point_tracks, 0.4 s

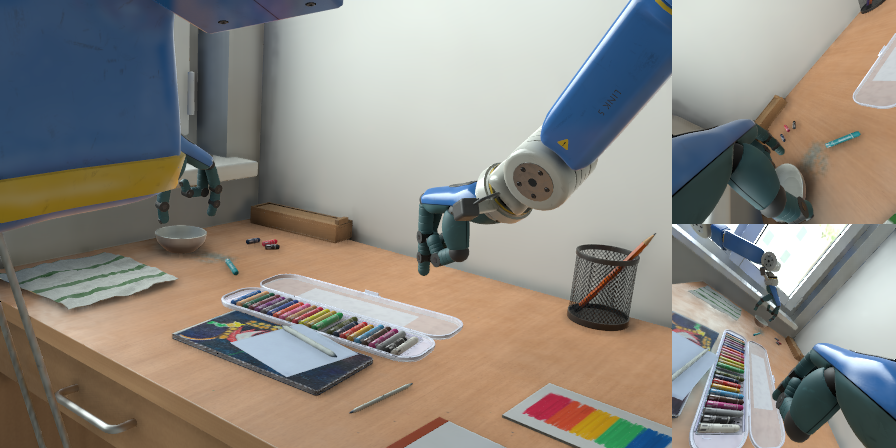R 109 51 888, -24 85 48, -40 -53 75, 0, tips 21 44 80, 17 48 125, 6 44 74. L -233 -19 1171, -8 96 27, -72 13 -68, 49, tips 15 -3 124, 15 -90 125, 6 -44 74. Camera 1110, 6 -97 -25
0: (457.5, 178.1, 0.830)
1: (430.1, 270.3, 0.880)
2: (421.9, 260.8, 0.895)
3: (0.021, 0.044, 0.080)
4: (0.017, 0.048, 0.125)
5: (0.006, 0.044, 0.074)
10: (190.1, 135.7, 1.138)
11: (168.6, 213.4, 1.147)
12: (206.1, 208.3, 1.194)
13: (0.015, -0.003, 0.124)
14: (0.015, -0.090, 0.125)
15: (0.006, -0.044, 0.074)

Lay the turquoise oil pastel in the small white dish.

0: (457.8, 178.2, 0.830)
1: (430.2, 270.4, 0.880)
2: (422.1, 260.8, 0.895)
3: (0.021, 0.045, 0.080)
5: (0.006, 0.043, 0.075)
10: (195.8, 142.3, 1.127)
11: (180.5, 219.4, 1.145)
12: (206.3, 216.9, 1.171)
13: (0.017, -0.022, 0.106)
14: (0.017, -0.071, 0.108)
15: (0.007, -0.044, 0.074)
